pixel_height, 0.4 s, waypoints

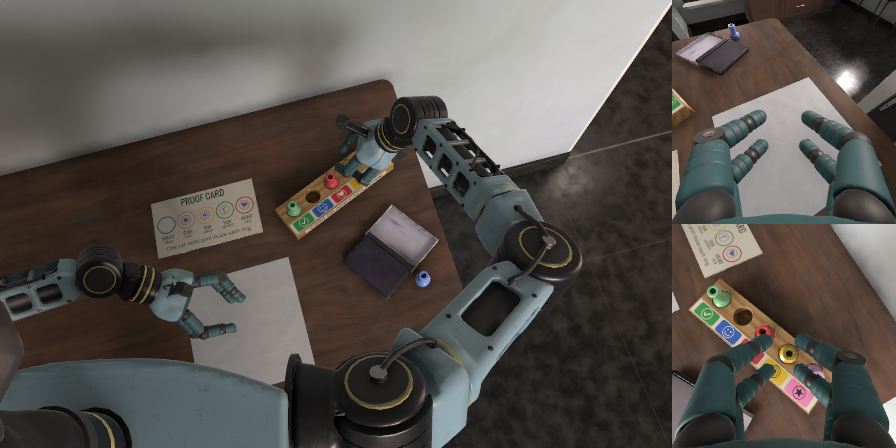R -37 925 477, -51 85 12, 21 -1 98, 22, tips 19 -19 131, 19 19 131, -19 18 130, -19 -19 130. L -250 919 191, 75 64 -17, -22 0 -97, 36, tips 18 26 131, 19 -26 131, -19 -26 131, -19 26 131. Base. Camera 998, -7 93 35, 100 7 0

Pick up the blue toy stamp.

R402222077500500505501i500501500m500501501r500499500 L228311080500500500499t500500500i500500500m500500500r500500500 B500500500
